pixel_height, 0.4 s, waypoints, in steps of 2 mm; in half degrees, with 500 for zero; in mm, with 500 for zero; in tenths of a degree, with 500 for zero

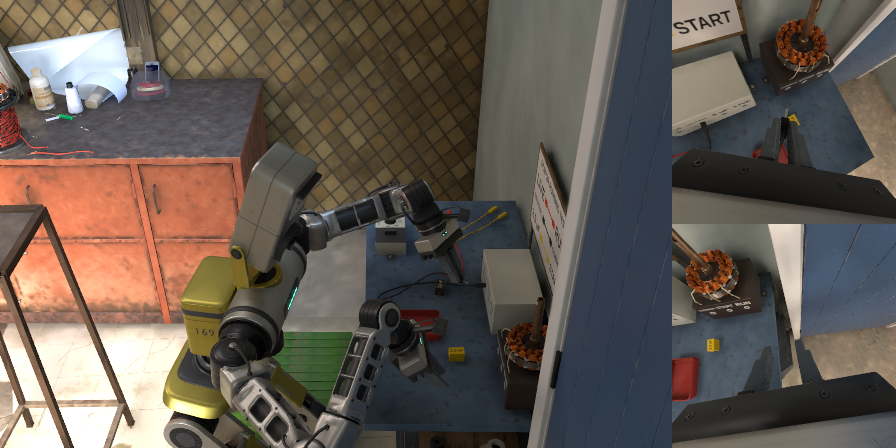R 167 1120 1058, 57 82 3, 4 0 -100, 31. L 238 1104 1355, 43 84 -34, -62 0 -78, 11. Base. Camera 2090, -2 57 82, 100 4 0

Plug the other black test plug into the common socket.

R439376485500500500500 L469302481500467500489 B500500500
